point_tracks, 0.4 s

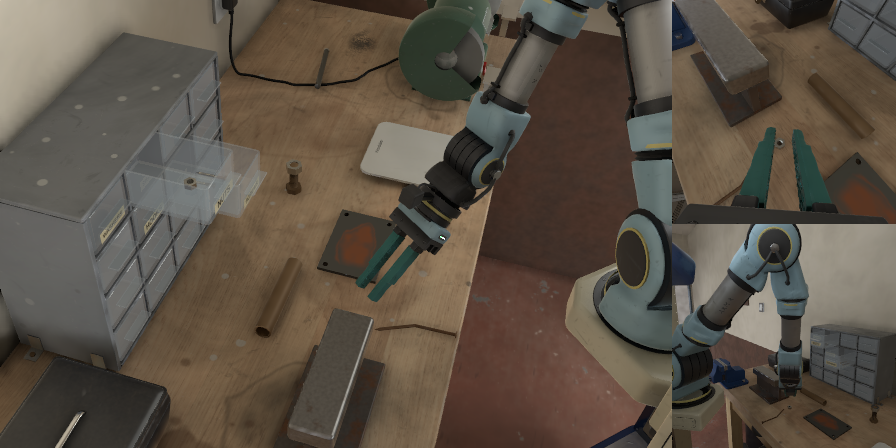R 51 93 1133, -61 77 20, -57 -59 58, 20. Camera 918, 5 -72 -69
0: (420.0, 223.6, 1.110)
1: (377.5, 294.3, 1.122)
2: (361.6, 277.2, 1.145)

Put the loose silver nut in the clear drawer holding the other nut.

0: (418.3, 230.3, 1.115)
1: (378.6, 303.0, 1.124)
2: (359.2, 282.5, 1.152)
